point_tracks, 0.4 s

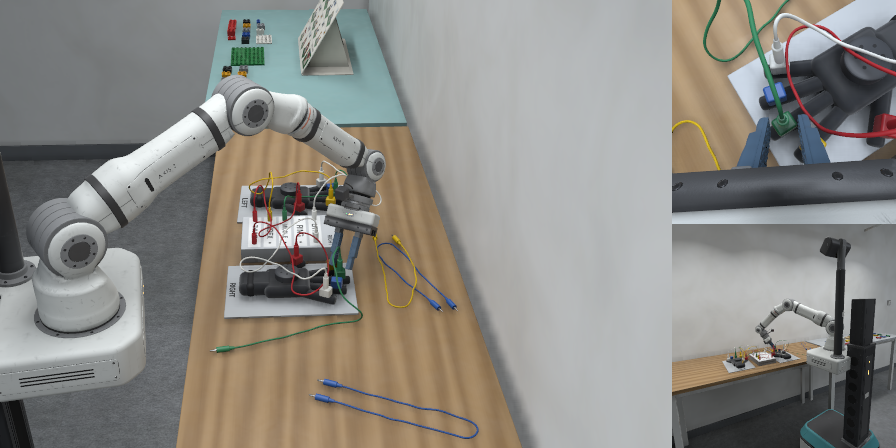R 12 85 1804, -24 97 -4, -91 -22 34, 28. Base. Camera 1051, 1 -86 -51
0: (353.7, 208.8, 1.808)
1: (350.6, 263.9, 1.796)
2: (330.6, 258.8, 1.813)
base: (0.000, 0.000, 0.000)

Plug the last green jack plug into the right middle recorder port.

0: (358.3, 189.8, 1.810)
1: (355.3, 244.7, 1.798)
2: (335.2, 239.8, 1.815)
